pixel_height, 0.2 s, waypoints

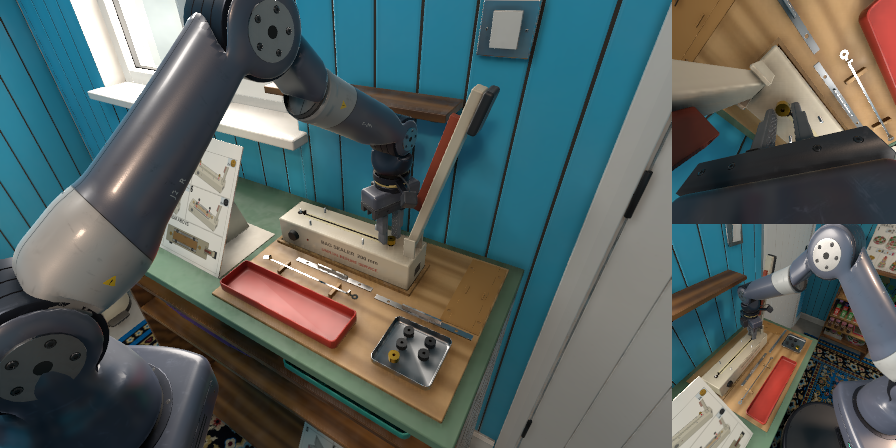R 84 497 636, 0 100 0, -85 0 -52, 24. Base. Camera 600, -3 59 81, 100 6 0

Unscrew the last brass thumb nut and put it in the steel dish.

R389233103500544500500 B500500500
